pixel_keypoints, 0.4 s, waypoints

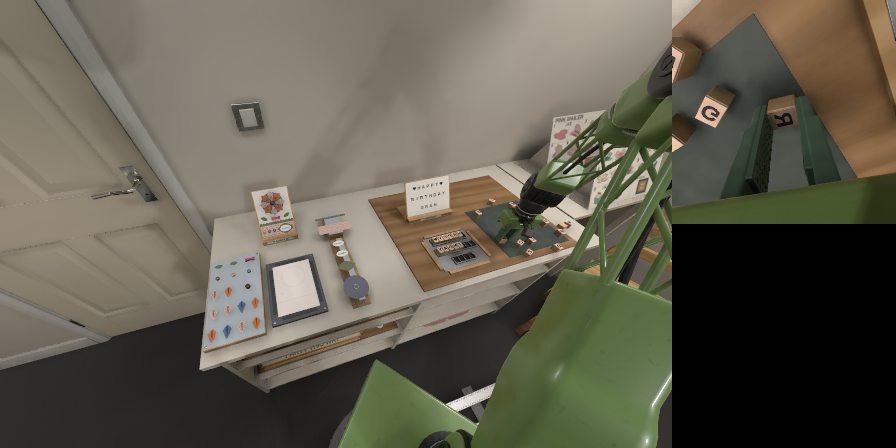R 635 62 860, 0 69 73, -100 -2 2, 23. Base. Camera 687, 0 -69 -73

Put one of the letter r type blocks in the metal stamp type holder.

R687478461670513465664512465 B500500500
